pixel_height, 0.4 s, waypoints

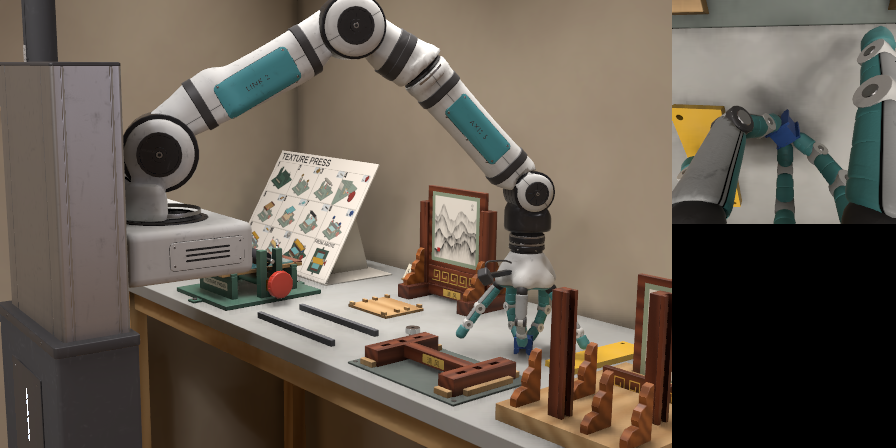R 323 462 1548, 0 100 0, 31 0 95, 21, tips 0 -19 146, 102 -33 138, 10 16 146, -10 16 146, -102 -33 138. Base. Camera 494, 0 17 99, 100 0 0

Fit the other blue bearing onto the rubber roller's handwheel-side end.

R523329042500500500485t500513493i492503505m495491495r503491495l508503505 B500500500
